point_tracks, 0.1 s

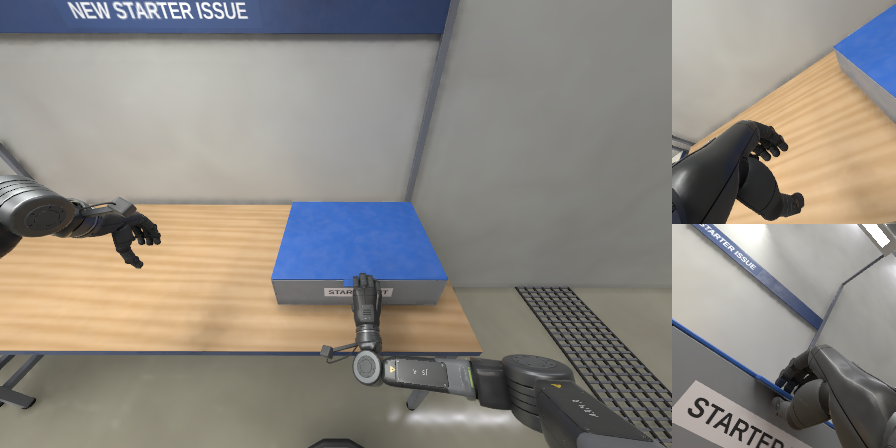R 65 182 677, 0 -24 97, 1 -97 -24, 12, tips 15 35 123, 21 62 126, 4 62 126, -12 62 122, -27 64 109. L -443 63 522, 0 79 62, 17 61 -78, 59, tips 15 -10 124, 21 -84 125, 4 -84 126, -12 -85 122, -28 -87 109. Base. Head 0 38. Camera 698, 0 -79 -62
0: (361.0, 307.4, 0.560)
1: (356.3, 288.0, 0.681)
2: (356.7, 278.4, 0.673)
3: (0.015, 0.035, 0.123)
4: (0.021, 0.062, 0.126)
5: (0.004, 0.062, 0.126)
6: (-0.012, 0.062, 0.122)
7: (-0.027, 0.064, 0.109)
10: (113.3, 207.2, 0.448)
11: (136.1, 262.6, 0.492)
12: (152.8, 238.7, 0.553)
13: (0.015, -0.010, 0.124)
14: (0.021, -0.084, 0.125)
15: (0.004, -0.084, 0.126)
16: (-0.012, -0.085, 0.122)
17: (-0.028, -0.087, 0.109)
base: (0.000, 0.000, 0.000)
head: (0.001, 0.665)

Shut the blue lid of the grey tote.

0: (360.9, 308.4, 0.562)
1: (356.3, 289.2, 0.683)
2: (356.6, 279.1, 0.674)
3: (0.015, 0.032, 0.124)
7: (-0.027, 0.065, 0.109)
10: (113.4, 207.2, 0.448)
11: (136.2, 262.6, 0.492)
12: (152.9, 238.6, 0.553)
15: (0.004, -0.085, 0.126)
16: (-0.012, -0.084, 0.122)
head: (0.003, 0.664)
